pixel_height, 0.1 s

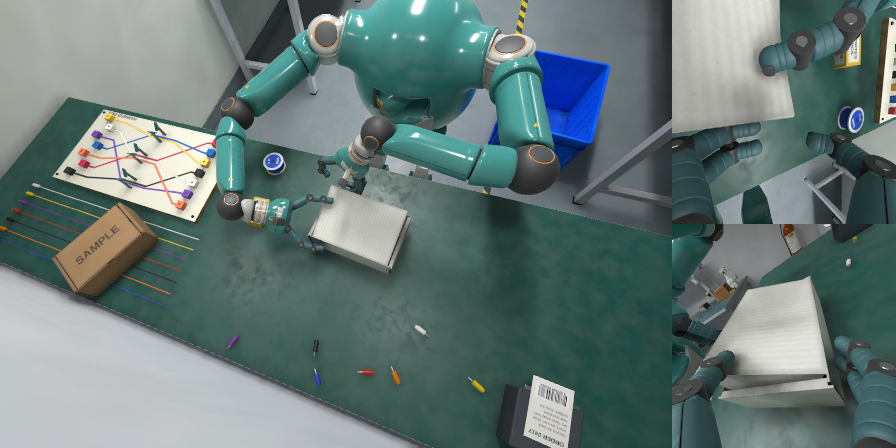R -122 740 317, 92 38 -9, -27 47 -84, 110, tips 0 -64 146, 12 63 147, -12 63 147. L -89 734 439, -49 87 4, -78 -46 43, 43, tips 0 30 129, 12 -30 131, -12 -29 131. Base. Camera 824, -11 91 39, 99 12 0

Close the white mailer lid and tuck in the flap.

R322224082498500501499t500500500i500500500m500500500 L336179096500501500500t500500500i500501500m500500499 B500500500
